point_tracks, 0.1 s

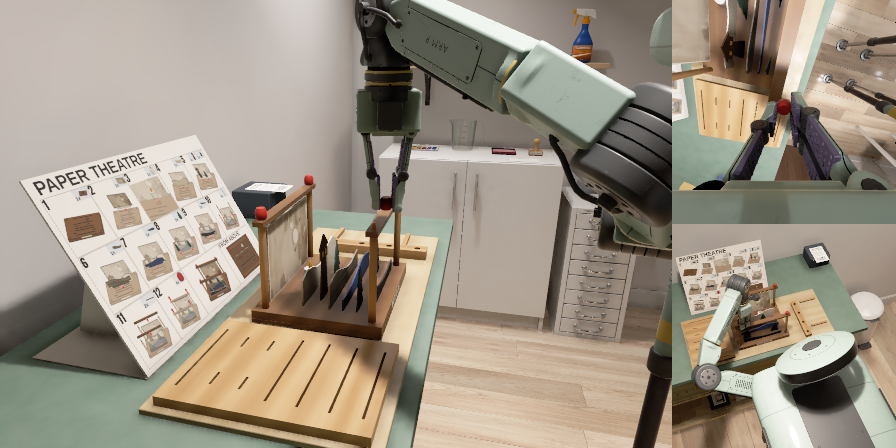R 72 -39 721, 1 95 32, 100 0 -3, 16. Base. Camera 1229, 0 -95 -31
0: (386.9, 109.5, 0.683)
1: (372.5, 195.5, 0.722)
2: (398.1, 195.3, 0.721)
base: (0.000, 0.000, 0.000)

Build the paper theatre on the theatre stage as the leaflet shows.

0: (375.8, 114.4, 0.671)
1: (363.4, 201.6, 0.709)
2: (384.8, 202.1, 0.706)
